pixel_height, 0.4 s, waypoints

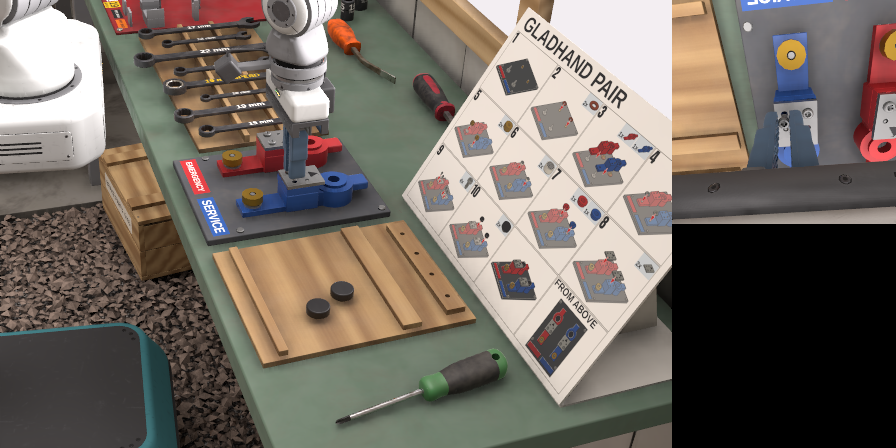R -15 696 1133, 0 100 0, -34 0 94, 10. Base. Camera 775, 3 57 82, 100 -5 0

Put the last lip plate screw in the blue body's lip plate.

R293169071500500500491 B500500500
